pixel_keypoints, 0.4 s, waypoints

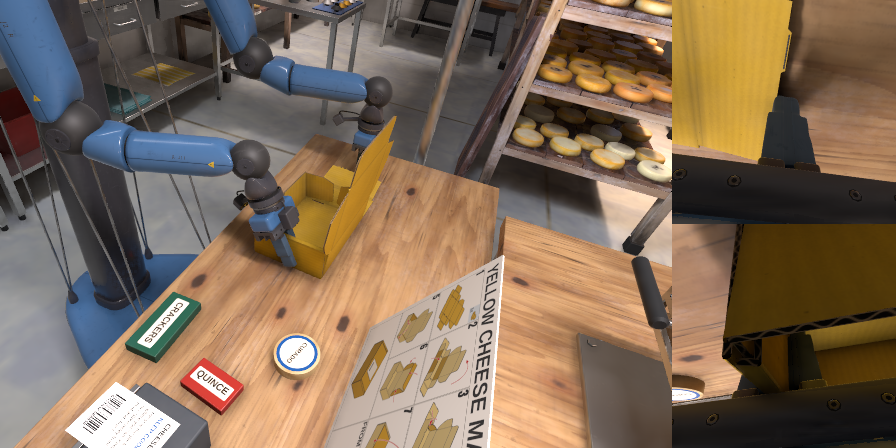R -93 70 875, 30 84 45, 42 -54 73, 13. L 70 -150 1167, -14 78 61, 42 -51 75, 0. Base. Camera 643, 13 -76 -63

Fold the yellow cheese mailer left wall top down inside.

R434480506452558508458547502 L535346489524409473522411470 B500500501
